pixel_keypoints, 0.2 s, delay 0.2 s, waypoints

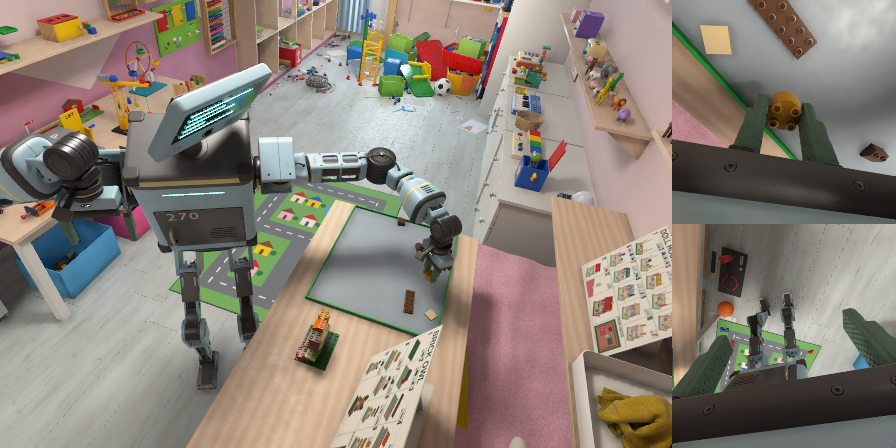R -517 28 914, -8 76 65, -98 7 -19, 110. L 310 167 1353, -7 75 66, -38 -63 67, 30. Base. Camera 1081, 8 -76 -65

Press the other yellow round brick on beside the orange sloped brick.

R252453499300514500237521499 L590541472580576466584582482 B500500500
